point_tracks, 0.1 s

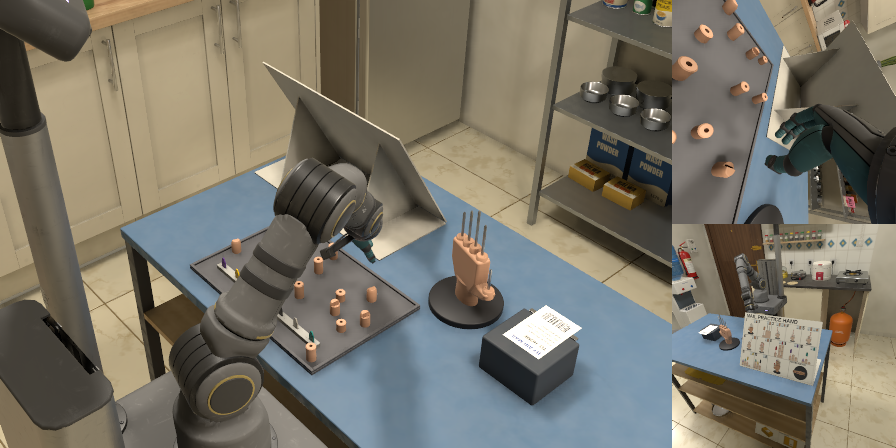R 60 50 1639, 32 68 66, -24 -61 75, 27, tips 13 20 104, 20 59 105, 5 60 105. Base. Camera 1111, 0 -80 -59
0: (347.4, 204.5, 1.561)
1: (370.9, 258.0, 1.622)
2: (364.2, 242.0, 1.657)
3: (0.013, 0.020, 0.104)
4: (0.020, 0.059, 0.105)
5: (0.005, 0.060, 0.105)
base: (0.000, 0.000, 0.000)

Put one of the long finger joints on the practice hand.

0: (330.2, 196.3, 1.587)
1: (342.2, 254.6, 1.644)
2: (338.1, 238.4, 1.681)
3: (0.013, 0.019, 0.104)
4: (0.020, 0.060, 0.105)
5: (0.005, 0.059, 0.105)
